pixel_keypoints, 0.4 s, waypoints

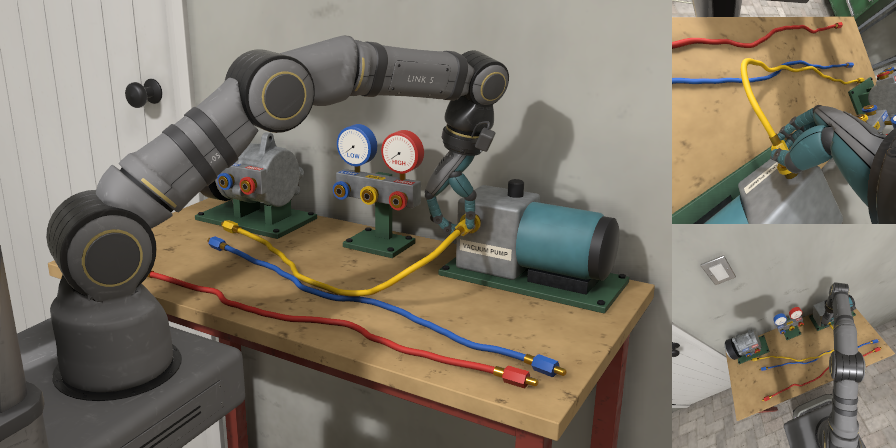R 188 2 1169, 46 85 25, -85 33 42, 10, tips 12 32 103, 18 54 105, 2 54 106. Base. Camera 513, -2 -94 -35

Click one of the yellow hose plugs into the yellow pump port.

R597389504638491506627497503t507535477i498472485m502483492 B500500500
